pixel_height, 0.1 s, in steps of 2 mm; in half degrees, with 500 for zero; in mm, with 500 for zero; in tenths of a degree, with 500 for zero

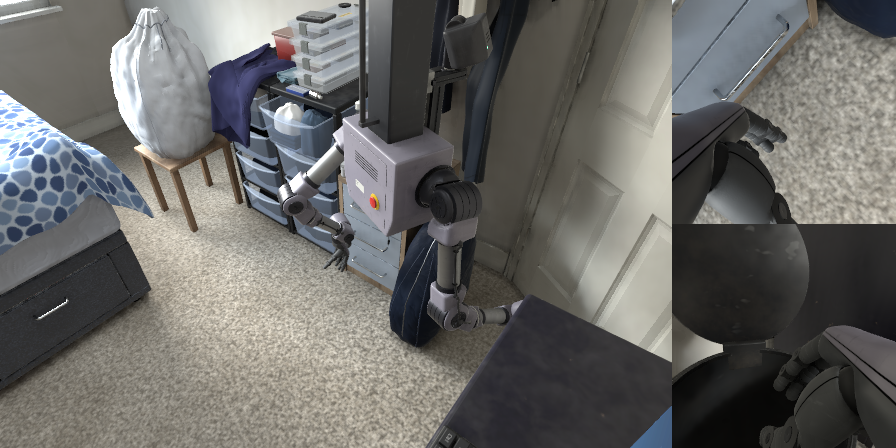R 635 1221 670, 47 83 -30, -27 -19 -94, 36, tips 15 21 124, 23 72 126, 5 72 125, -11 40 66, -27 37 60. L -69 1311 1263, -53 75 -40, -54 -66 -52, 96, tips 15 12 123, 26 -105 124, 5 -106 125, -16 -106 122, -40 -102 103. Base. Camera 1579, -3 64 76, 100 4 0

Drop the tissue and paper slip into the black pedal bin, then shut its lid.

R561375188499500500501t500500500i500500500m500500500r500500500l500500499 L333266134
